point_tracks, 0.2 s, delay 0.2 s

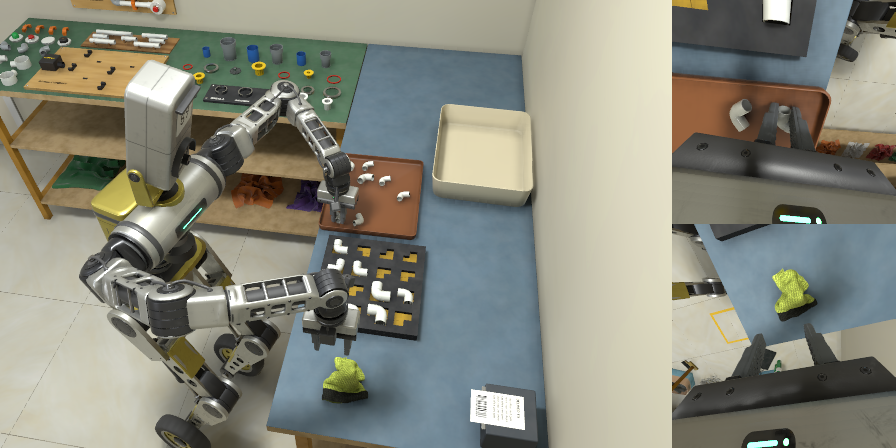R -8 265 1271, 2 68 73, 98 13 -15, 55. L 7 -18 1751, 1 68 73, -95 -21 21, 17. Base. Camera 1292, -2 -68 -73
0: (330.0, 313.8, 1.183)
1: (314.4, 342.6, 1.276)
2: (348.3, 348.2, 1.265)
10: (337.0, 187.8, 1.664)
11: (331.5, 215.8, 1.755)
12: (343.4, 218.4, 1.747)
base: (0.000, 0.000, 0.000)

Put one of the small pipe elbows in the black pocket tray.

0: (329.9, 313.9, 1.183)
1: (314.4, 342.6, 1.276)
2: (348.2, 348.2, 1.265)
10: (338.4, 178.1, 1.626)
11: (335.6, 207.9, 1.716)
12: (342.1, 209.2, 1.712)
